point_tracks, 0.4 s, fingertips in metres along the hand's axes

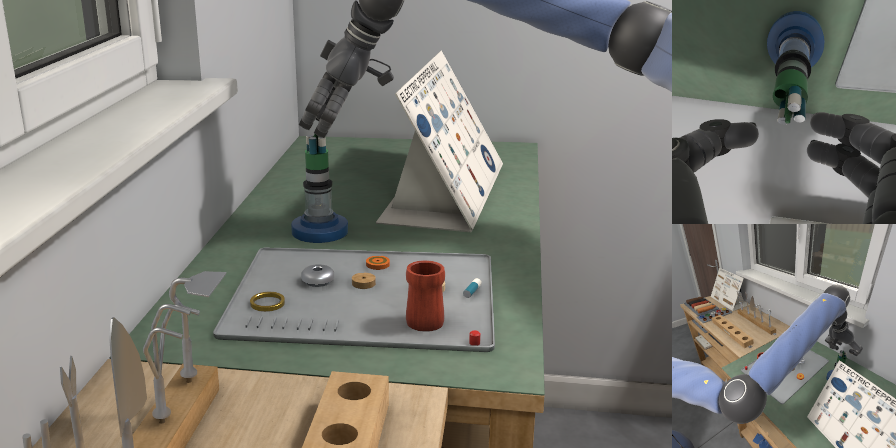R -38 -185 1621, -44 77 46, -17 43 -89, 47, tips 0 -36 159, 15 34 160, -15 34 160. Base. Camera 647, -3 -93 -37
0: (343.3, 68.2, 1.565)
1: (318.1, 117.5, 1.650)
2: (311.3, 129.5, 1.591)
3 thumb: (0.000, -0.036, 0.159)
4 index: (0.015, 0.034, 0.160)
5 middle: (-0.015, 0.034, 0.160)
base: (0.000, 0.000, 0.000)

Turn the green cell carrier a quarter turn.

0: (337.5, 64.9, 1.568)
1: (317.7, 117.6, 1.651)
2: (311.4, 129.1, 1.591)
